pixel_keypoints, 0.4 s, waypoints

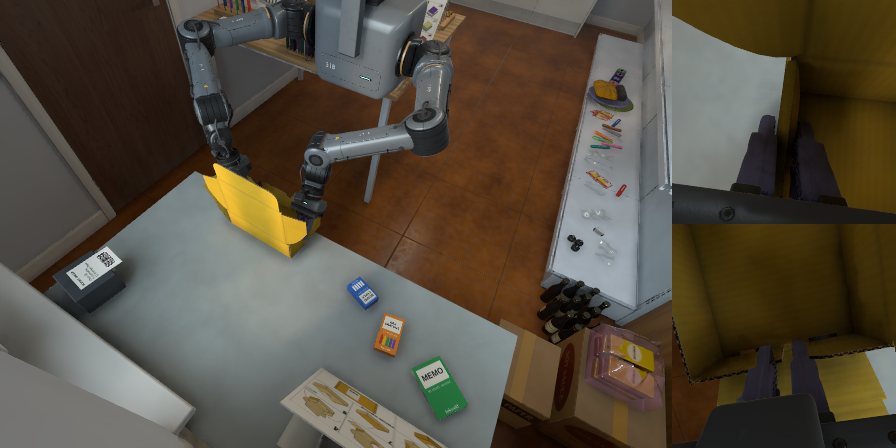R -297 -100 1145, 20 73 65, -55 63 -54, 16. L -108 32 1079, -27 92 29, -83 -38 41, 17. Base. Camera 1705, 6 -61 -79

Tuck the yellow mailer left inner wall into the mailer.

R396410508415450510405461506 L474465511459515513472524506 B500500500
